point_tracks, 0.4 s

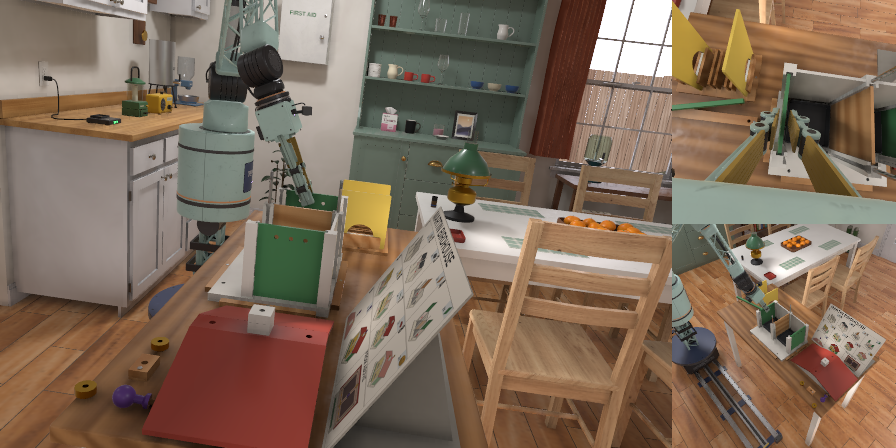R -77 -76 1383, 32 92 23, -10 27 -96, 20. Base. Camera 496, 11 -95 -28
0: (289.7, 150.0, 1.356)
1: (306.5, 192.2, 1.402)
2: (304.2, 195.6, 1.364)
base: (0.000, 0.000, 0.000)

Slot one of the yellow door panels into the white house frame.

0: (289.8, 146.0, 1.354)
1: (306.6, 188.4, 1.400)
2: (304.4, 191.7, 1.362)
